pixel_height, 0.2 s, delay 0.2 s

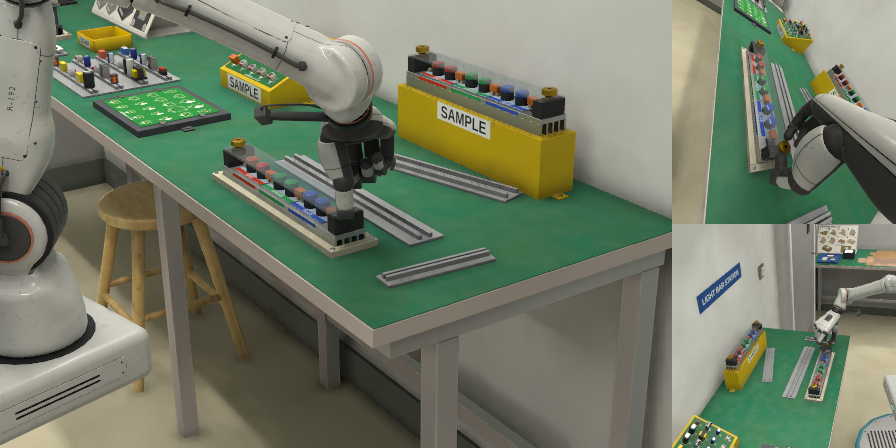R 0 626 1516, 7 100 5, 5 -6 100, 15, tips 25 41 155, 25 93 156, 9 61 105, -14 57 94, -30 55 85. Base. Camera 688, -1 39 92, 100 3 0

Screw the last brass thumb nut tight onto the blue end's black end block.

R346208060500426503499t500500500i500500500m500500500r500500500l500500500 B500500500
